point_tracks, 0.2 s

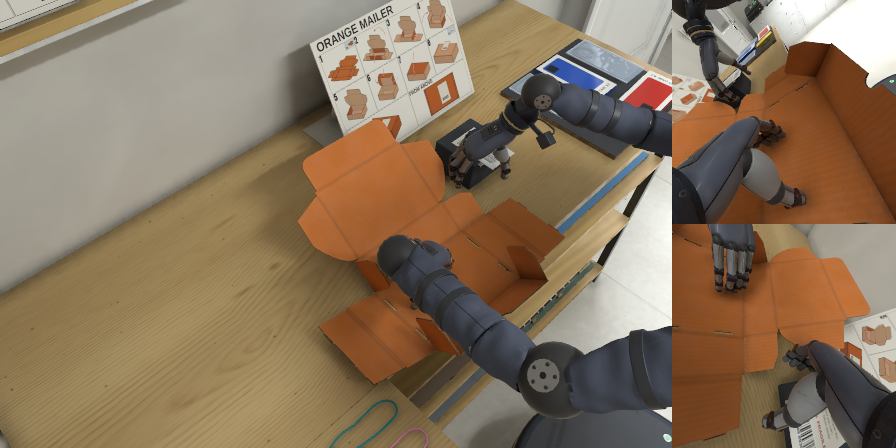R 309 -98 1322, 11 63 77, -99 15 1, 84, tips 15 -3 124, 21 97 125, 4 96 126, -13 97 121, -28 98 106. L 180 119 1193, 1 63 78, -61 62 -50, 85, tips 16 4 124, 21 -96 125, 4 -97 125, -12 -97 122, -28 -97 106. Base. Camera 1855, 0 -65 -76
0: (484.6, 135.1, 1.230)
1: (504.3, 173.1, 1.322)
2: (456.0, 180.6, 1.323)
3: (0.015, -0.003, 0.124)
4: (0.021, 0.097, 0.125)
5: (0.004, 0.096, 0.126)
6: (-0.013, 0.097, 0.121)
7: (-0.028, 0.098, 0.106)
10: (435.7, 247.3, 1.100)
11: (413.4, 303.5, 1.167)
12: (442.8, 266.9, 1.219)
13: (0.016, 0.004, 0.124)
14: (0.021, -0.096, 0.125)
15: (0.004, -0.097, 0.125)
16: (-0.012, -0.097, 0.122)
17: (-0.028, -0.097, 0.106)
base: (0.000, 0.000, 0.000)

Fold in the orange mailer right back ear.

0: (482.1, 141.6, 1.246)
1: (501.9, 178.7, 1.337)
2: (454.0, 186.1, 1.339)
5: (0.004, 0.096, 0.125)
6: (-0.013, 0.097, 0.122)
7: (-0.027, 0.098, 0.106)
10: (434.2, 251.6, 1.107)
11: (414.8, 304.6, 1.178)
12: (440.1, 273.0, 1.222)
13: (0.012, -0.003, 0.125)
15: (0.003, -0.097, 0.126)
16: (-0.012, -0.096, 0.122)
